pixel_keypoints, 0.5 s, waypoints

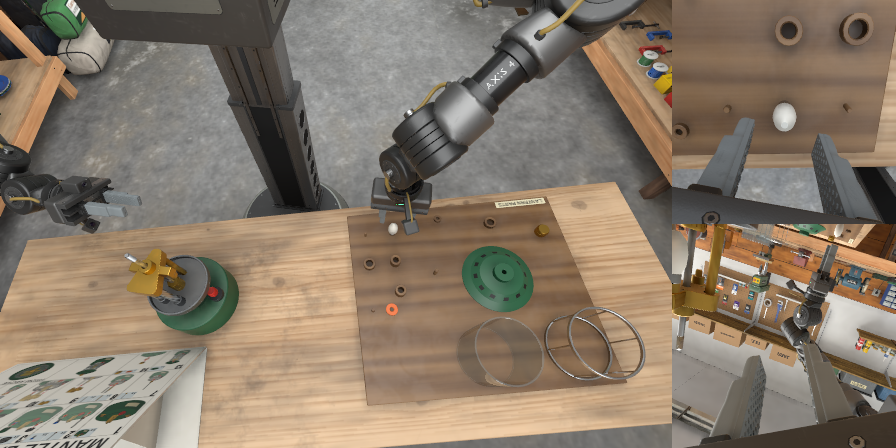R -405 -36 629, 98 12 -13, 18 -55 82, 31. L 132 -12 718, 6 44 90, -98 -12 13, 46. Base. Camera 735, -6 -45 -89

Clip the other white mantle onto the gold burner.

R238461500 L562466569544502558568506560 B500500500
